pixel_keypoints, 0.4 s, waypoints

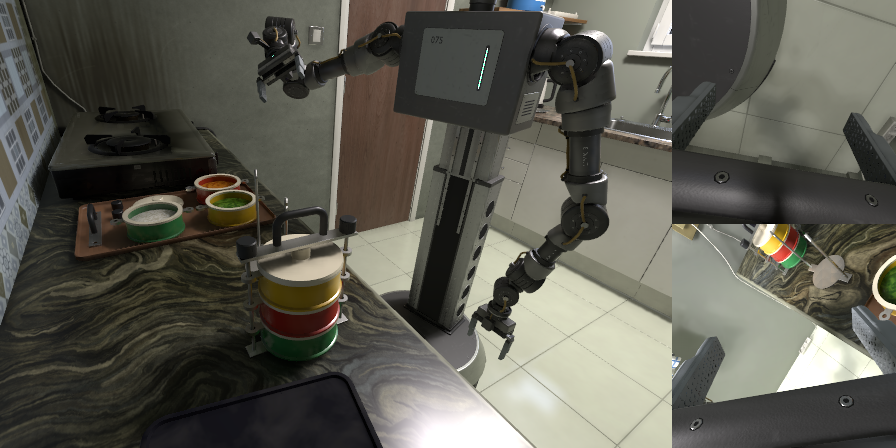R -143 -363 921, 17 81 -56, -86 40 32, 110. L 497 396 1167, -13 91 40, 54 40 -73, 110. Base. Camera 1287, 6 -88 -47

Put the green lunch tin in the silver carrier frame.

R443259420464301433421328454 L659633500
